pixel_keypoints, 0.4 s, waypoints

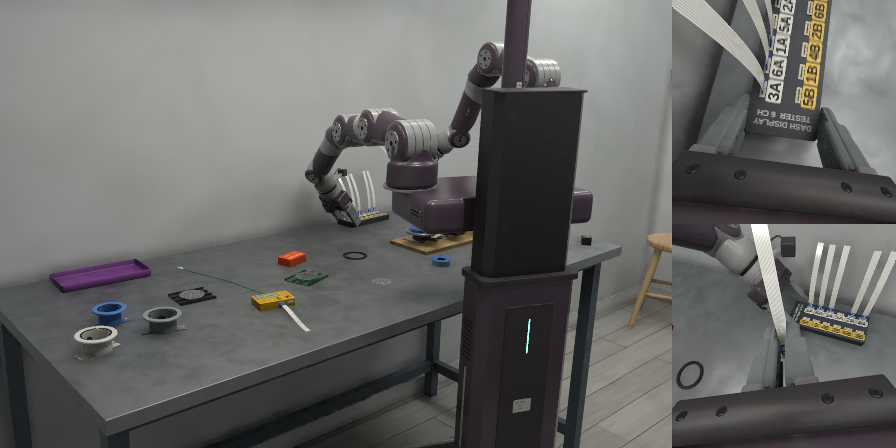R 190 -169 2199, -80 44 40, 32 -25 91, 10. L 41 -15 2319, 44 66 60, 68 18 -71, 70. Base. Camera 615, 2 -97 -26

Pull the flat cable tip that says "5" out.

R592390500558419502560417498 L495457501520497502503491499 B500500500
